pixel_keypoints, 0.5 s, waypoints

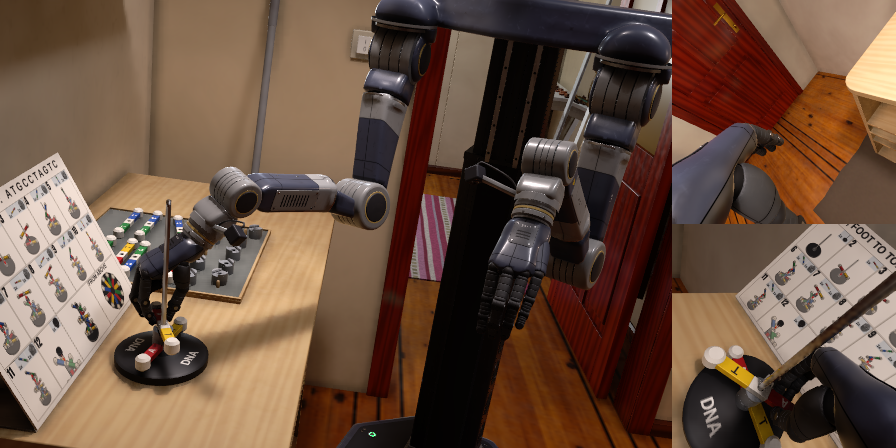R -289 149 1203, -14 94 30, -90 1 -44, 10, tips 15 35 124, 23 60 125, 5 60 125, -10 43 56, -22 42 50. L 233 126 1067, -12 93 35, 41 -28 87, 96, tips 15 12 123, 21 -106 124, 4 -106 125, -13 -107 122, -28 -104 102. Base. Camera 1417, 12 -93 -35

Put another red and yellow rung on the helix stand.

R329534501335635502313636500t500498500i500502500m500502500r500500500l500500500 L674515500666606500648651500 B500500500
